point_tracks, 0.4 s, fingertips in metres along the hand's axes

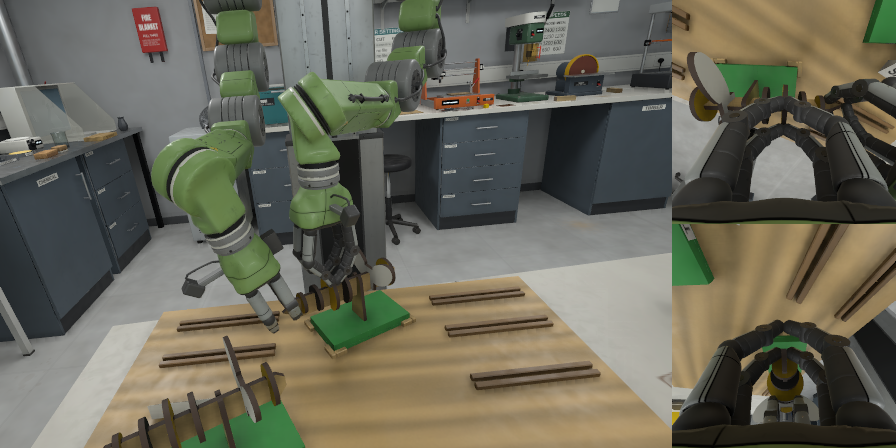R -85 142 590, 34 79 51, -48 -32 82, 0, tips 19 -6 146, 18 7 146, -18 9 147, -18 -9 147. L -13 78 608, 8 92 39, -87 25 -43, 0, tips 19 5 146, 18 -5 146, -18 -5 146, -18 5 146. Base. Camera 442, -8 -92 -39
0: (244.3, 257.0, 0.528)
1: (282.6, 318.0, 0.581)
2: (277.9, 311.3, 0.598)
3 thumb: (0.019, -0.006, 0.146)
4 index: (0.018, 0.007, 0.146)
5 middle: (-0.018, 0.009, 0.147)
6 ring: (-0.018, -0.009, 0.147)
10: (320.4, 201.2, 0.561)
11: (321.6, 273.8, 0.603)
12: (332.6, 270.0, 0.612)
13 thumb: (0.019, 0.005, 0.146)
14 index: (0.018, -0.005, 0.146)
15 middle: (-0.018, -0.005, 0.146)
16 ring: (-0.018, 0.005, 0.146)
base: (0.000, 0.000, 0.000)

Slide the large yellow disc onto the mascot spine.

0: (244.0, 256.7, 0.528)
1: (282.6, 317.7, 0.581)
2: (277.9, 311.0, 0.597)
3 thumb: (0.019, -0.005, 0.145)
4 index: (0.018, 0.004, 0.145)
5 middle: (-0.018, 0.002, 0.144)
6 ring: (-0.018, -0.003, 0.145)
10: (320.1, 199.5, 0.560)
11: (320.0, 272.7, 0.601)
12: (333.7, 268.0, 0.612)
13 thumb: (0.019, 0.014, 0.147)
14 index: (0.018, -0.014, 0.146)
15 middle: (-0.018, -0.013, 0.147)
16 ring: (-0.018, 0.014, 0.147)
